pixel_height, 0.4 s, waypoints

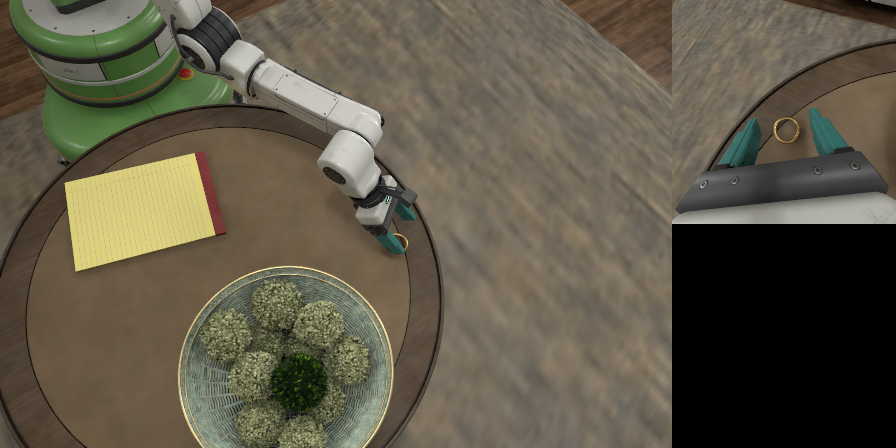R 192 915 446, 57 79 -21, -35 0 -94, 68. Camera 980, 6 89 45, 100 -7 0

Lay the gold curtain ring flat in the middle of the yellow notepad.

R397240016
